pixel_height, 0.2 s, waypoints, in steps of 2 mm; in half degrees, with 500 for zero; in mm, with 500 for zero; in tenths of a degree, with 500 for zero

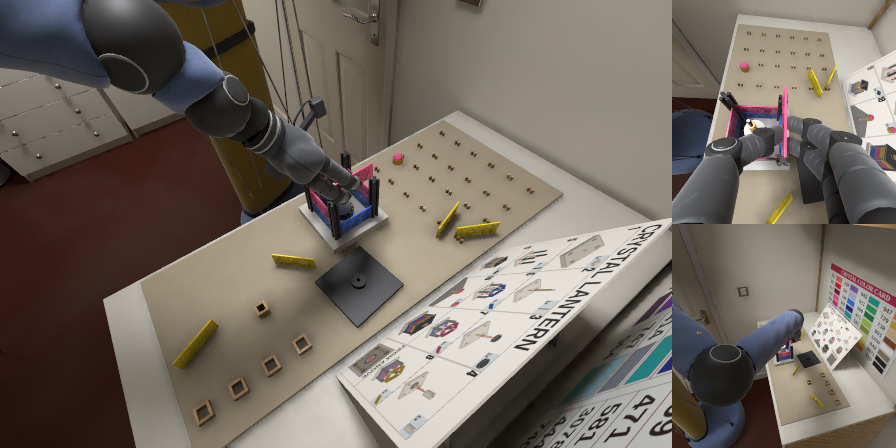R -19 416 415, 53 81 27, 52 -6 -85, 0, tips 0 -10 176, 15 10 177, -15 10 178. Base. Camera 1472, -6 79 61, 100 7 0

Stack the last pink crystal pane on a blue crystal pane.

R342182527t500515493i500487494m500488495 B500500500
